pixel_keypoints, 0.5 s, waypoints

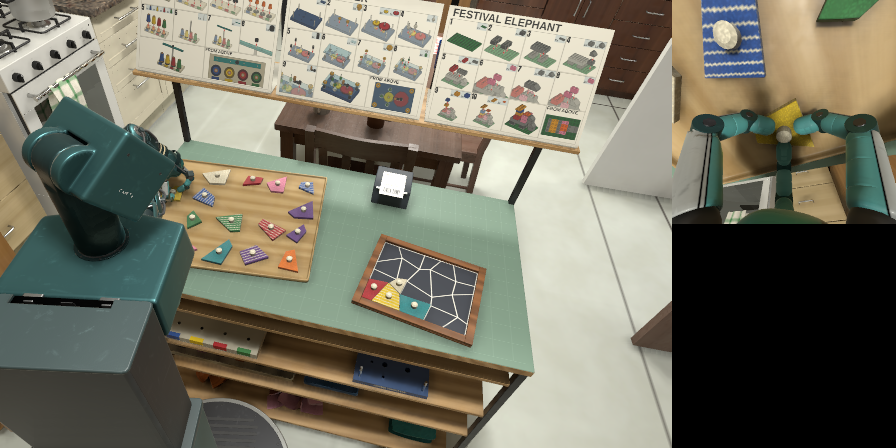R -515 -96 1374, -7 69 72, -85 33 -41, 25, tips 0 -20 136, 18 10 137, -18 10 137. Base. Camera 965, 8 -70 -71

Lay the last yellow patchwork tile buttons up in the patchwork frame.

R330409500341452497335455504t500507500i492495499m507496499 B500500500
